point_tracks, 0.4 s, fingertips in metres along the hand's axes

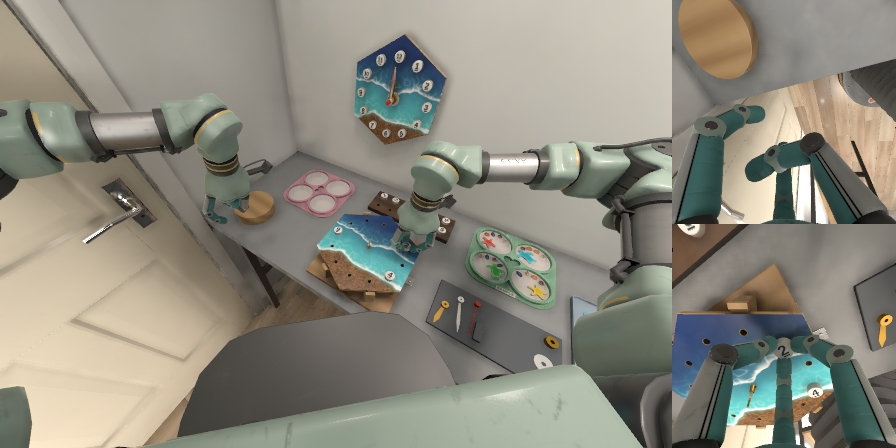R 186 53 585, 0 65 76, -6 76 -65, 17, tips 0 -17 146, 14 9 147, -14 8 146. L -248 -26 559, -18 58 79, 91 40 -9, 46, tips 0 -29 102, 28 -16 147, -28 -16 147. Base. Camera 559, 0 -65 -76
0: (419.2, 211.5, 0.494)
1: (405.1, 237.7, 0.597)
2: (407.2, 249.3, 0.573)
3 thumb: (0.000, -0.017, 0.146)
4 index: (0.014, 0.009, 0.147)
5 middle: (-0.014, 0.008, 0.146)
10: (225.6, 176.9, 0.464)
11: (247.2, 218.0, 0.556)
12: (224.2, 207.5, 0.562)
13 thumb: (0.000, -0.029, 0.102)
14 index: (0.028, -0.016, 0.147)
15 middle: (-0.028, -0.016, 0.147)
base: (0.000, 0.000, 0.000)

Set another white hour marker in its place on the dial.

0: (418.0, 213.7, 0.500)
1: (404.6, 241.5, 0.598)
2: (405.8, 248.4, 0.583)
3 thumb: (0.000, -0.005, 0.141)
4 index: (0.000, 0.001, 0.139)
5 middle: (-0.002, 0.001, 0.139)
10: (225.5, 176.9, 0.464)
11: (247.2, 218.0, 0.556)
12: (224.2, 207.5, 0.562)
13 thumb: (0.000, -0.028, 0.102)
14 index: (0.027, -0.016, 0.147)
15 middle: (-0.028, -0.017, 0.147)
